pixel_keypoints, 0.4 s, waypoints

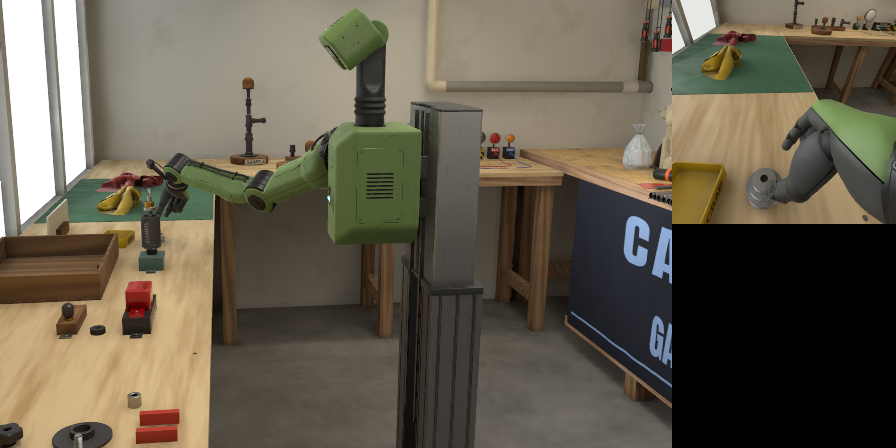R -522 -27 2263, -48 82 31, 25 -21 95, 29, tips 15 17 124, 15 77 125, 6 43 74, -10 40 67. Base. Camera 565, 1 -97 -22

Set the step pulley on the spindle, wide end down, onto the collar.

R338458509318511503324505507t500499500i500500500m500500500r500500500 B500500500
